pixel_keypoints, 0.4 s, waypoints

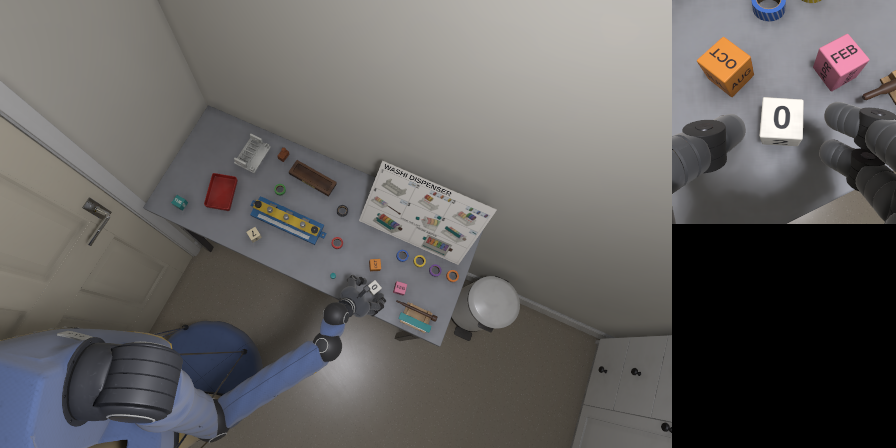R 122 239 1509, 46 -14 87, 63 75 -21, 56, tips 0 -40 176, 15 38 178, -15 38 178. Base. Camera 1593, 3 -29 -96

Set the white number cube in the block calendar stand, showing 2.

R523609531530584528542605530t500503500i500498500m500498500 B500500500
